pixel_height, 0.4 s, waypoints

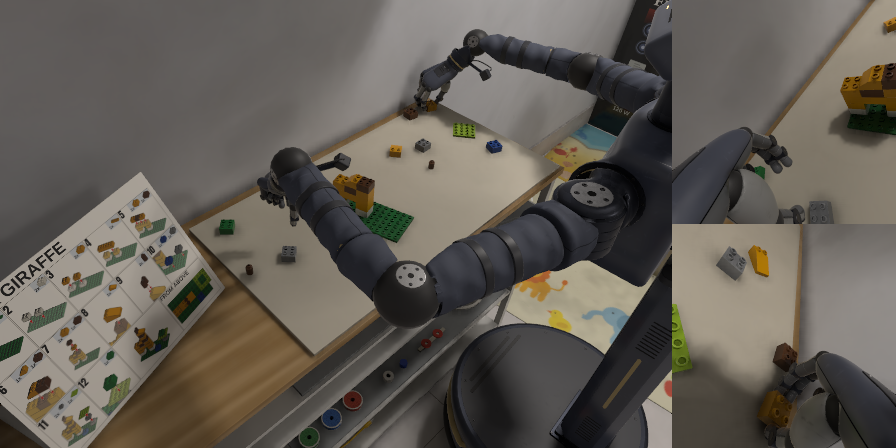R 290 862 1420, -10 97 24, -92 0 -40, 29, tips 15 23 125, 24 67 126, 6 67 126, -10 40 66, -21 39 60. L -96 757 818, 0 100 0, 35 0 -94, 44, tips 15 -17 124, 24 -76 125, 7 -76 125, -10 -40 66, -21 -39 59. Camera 889, 0 70 72, 100 0 0

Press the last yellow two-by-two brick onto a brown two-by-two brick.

R428103027500500500482t503530490i498487496m500488495r500500495l501500496 L288210132500500500501t500500500i500500500m500500500r500500500l501500500
